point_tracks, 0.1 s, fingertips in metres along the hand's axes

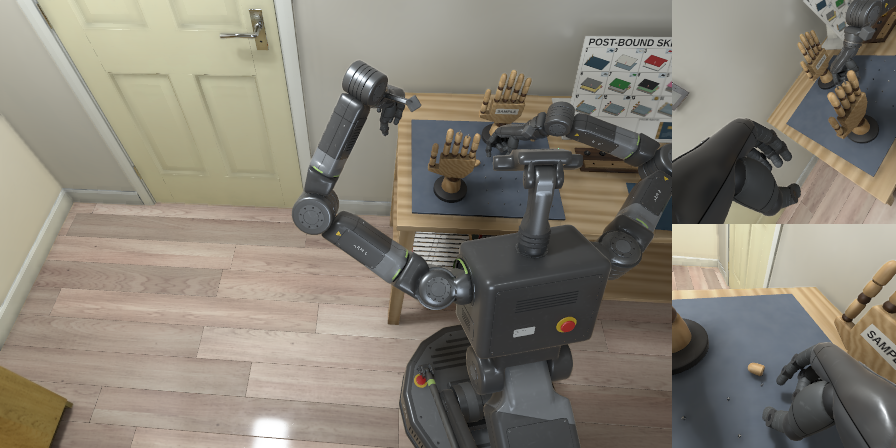R 492 -205 1441, -18 71 69, -59 -63 50, 13, tips 21 23 125, 21 69 126, 6 34 78, -8 31 73, -19 33 68. L 131 -241 1145, 4 56 83, -51 72 -47, 29, tips 15 -25 125, 21 -69 126, 4 -69 126, -13 -69 122, -28 -71 109. Base. Camera 1917, -4 -56 -83
0: (512.6, 122.6, 1.359)
1: (499.7, 159.1, 1.433)
2: (491.4, 153.0, 1.450)
3 thumb: (0.021, 0.023, 0.125)
4 index: (0.021, 0.069, 0.126)
5 middle: (0.006, 0.034, 0.078)
6 ring: (-0.008, 0.031, 0.073)
7 little: (-0.019, 0.033, 0.068)
10: (392.0, 84.2, 1.046)
11: (384.3, 130.3, 1.134)
12: (393.4, 117.8, 1.157)
13 thumb: (0.015, -0.025, 0.125)
14 index: (0.021, -0.069, 0.126)
15 middle: (0.004, -0.069, 0.126)
16 ring: (-0.013, -0.069, 0.122)
17 little: (-0.028, -0.071, 0.109)
base: (0.000, 0.000, 0.000)

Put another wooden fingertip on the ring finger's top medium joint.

0: (511.4, 121.9, 1.357)
1: (498.8, 158.4, 1.432)
2: (490.4, 152.3, 1.448)
4 index: (0.021, 0.070, 0.126)
5 middle: (0.006, 0.034, 0.079)
6 ring: (-0.009, 0.031, 0.073)
7 little: (-0.018, 0.033, 0.068)
10: (392.0, 84.3, 1.046)
11: (384.3, 130.4, 1.134)
12: (393.4, 117.8, 1.157)
14 index: (0.021, -0.069, 0.125)
